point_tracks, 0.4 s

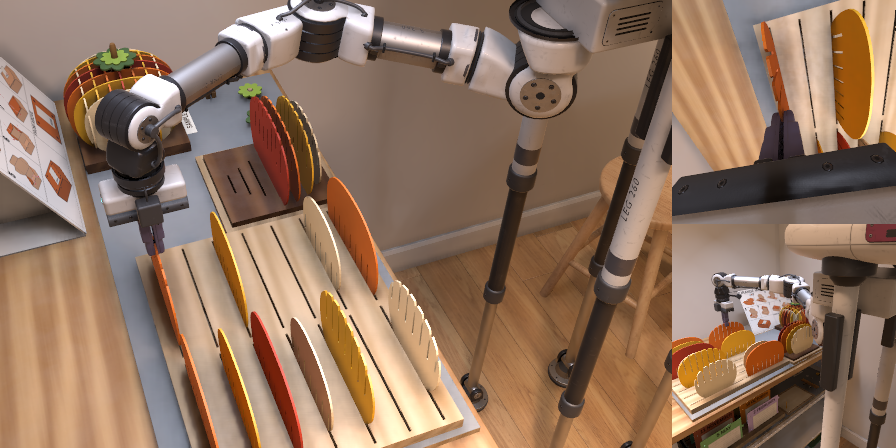R -265 30 1199, -1 72 69, 93 -25 27, 2. Base. Camera 1016, 1 -72 -69
0: (140.4, 180.9, 1.116)
1: (145.8, 245.4, 1.196)
2: (161.0, 241.5, 1.202)
base: (0.000, 0.000, 0.000)

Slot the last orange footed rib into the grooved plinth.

0: (136.1, 159.7, 1.092)
1: (142.6, 226.8, 1.172)
2: (156.6, 223.3, 1.177)
